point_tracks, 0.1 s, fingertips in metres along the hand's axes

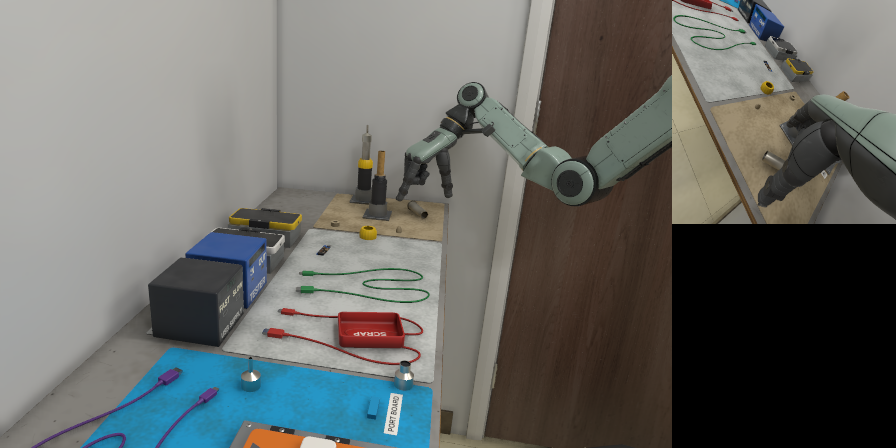R 224 -77 1370, -4 94 35, -95 8 -31, 82, tips 20 -12 148, 20 124 149, 7 53 94, -13 49 80. Camera 461, 4 -94 -35
0: (427.9, 145.8, 1.328)
1: (441.2, 191.4, 1.385)
2: (405.1, 193.7, 1.354)
3 thumb: (0.020, -0.012, 0.148)
4 index: (0.020, 0.124, 0.149)
5 middle: (0.007, 0.053, 0.094)
6 ring: (-0.013, 0.049, 0.080)

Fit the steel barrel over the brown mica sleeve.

0: (427.9, 145.9, 1.329)
1: (441.2, 191.5, 1.386)
2: (405.1, 193.8, 1.354)
5 middle: (0.007, 0.052, 0.089)
6 ring: (-0.013, 0.049, 0.079)
